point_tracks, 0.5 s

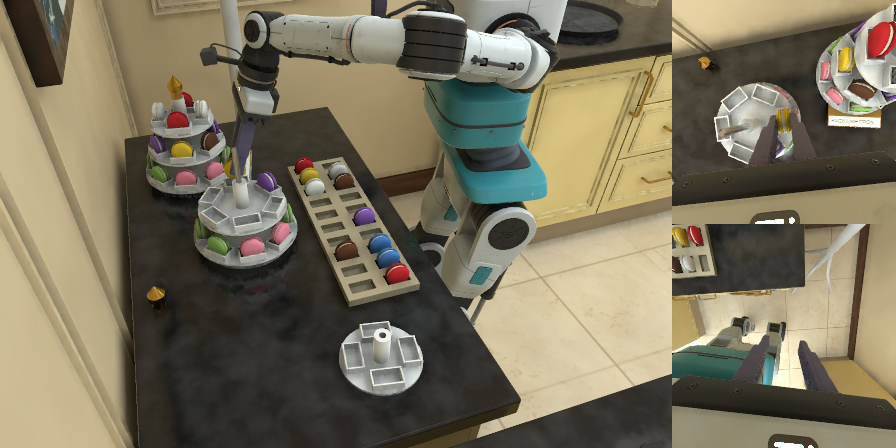R 101 -492 1303, 0 77 64, -10 -63 77, 50. L -190 -114 1029, -30 79 54, -28 -61 74, 21. Base. Camera 707, -1 -77 -64
0: (379.3, -34.9, 1.227)
1: (379.3, 23.7, 1.276)
2: (374.6, 13.7, 1.330)
10: (248.4, 106.1, 0.964)
11: (233.6, 157.5, 1.044)
12: (236.7, 169.0, 1.014)
base: (0.000, 0.000, 0.000)

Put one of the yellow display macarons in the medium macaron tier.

0: (379.2, -34.8, 1.227)
1: (379.3, 23.8, 1.276)
2: (374.6, 13.8, 1.330)
10: (249.6, 116.3, 0.978)
11: (234.9, 165.2, 1.061)
12: (238.7, 179.5, 1.023)
